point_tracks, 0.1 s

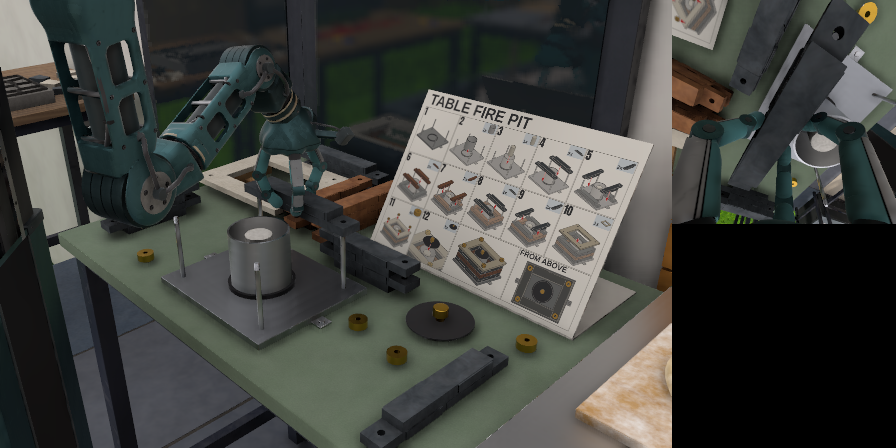R -71 -37 1150, 2 90 43, -73 31 -61, 41, tips 0 -34 152, 23 13 151, -23 13 151. Base. Camera 603, -2 -90 -44
0: (288.3, 130.5, 1.098)
1: (305.9, 195.0, 1.169)
2: (277.4, 205.8, 1.132)
3: (0.000, -0.034, 0.152)
4: (0.023, 0.013, 0.151)
5: (-0.023, 0.013, 0.151)
base: (0.000, 0.000, 0.000)

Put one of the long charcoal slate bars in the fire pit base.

0: (288.2, 131.2, 1.099)
1: (302.6, 196.8, 1.165)
2: (281.0, 205.1, 1.137)
3: (0.000, -0.018, 0.146)
4: (0.020, 0.002, 0.148)
5: (-0.019, 0.002, 0.148)
